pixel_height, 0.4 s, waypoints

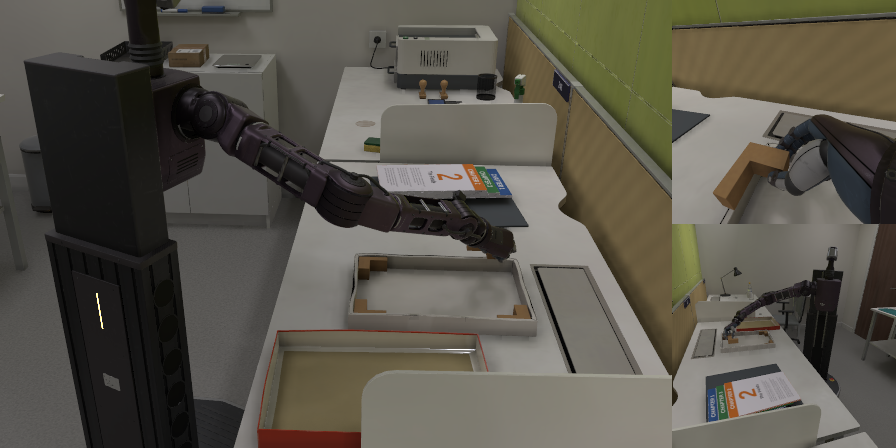R 349 729 1422, 5 76 64, 100 0 -8, 20, tips 12 21 104, 20 54 105, 5 54 105, -9 36 47, -18 35 43. Base. Camera 812, 0 42 91, 100 1 0

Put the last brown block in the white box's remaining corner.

R492268040502501501485t503523492i498487496m500489496r500499500l500500500 B500500500
